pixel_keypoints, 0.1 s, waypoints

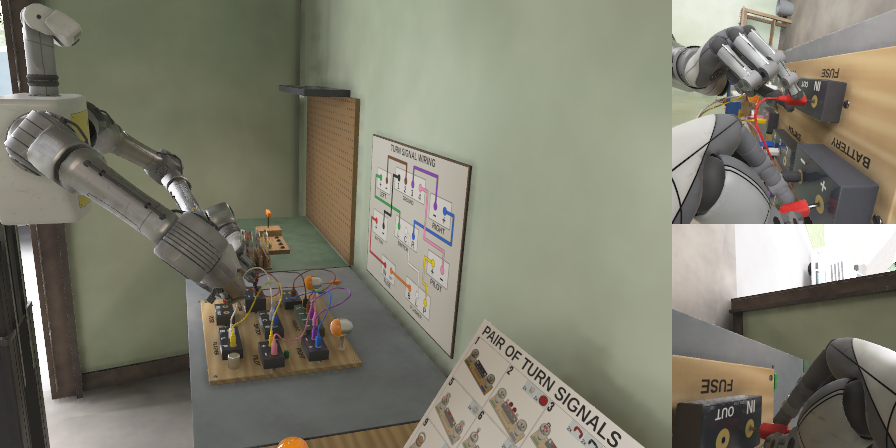R -313 201 1503, 31 57 76, -86 -18 48, 0, tips 17 39 134, 17 62 135, 7 49 68, -11 46 60. L -246 163 1597, 65 75 13, 5 -21 98, 1, tips 17 -38 133, 17 -62 136, 7 -48 70, -11 -45 62. Base. Camera 680, 3 -96 -27

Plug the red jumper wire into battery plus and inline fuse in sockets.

R367574500t499514495i502487495m500500500r500499501 L389535499417579497415582503t502494498i501506498m500500501r500500500
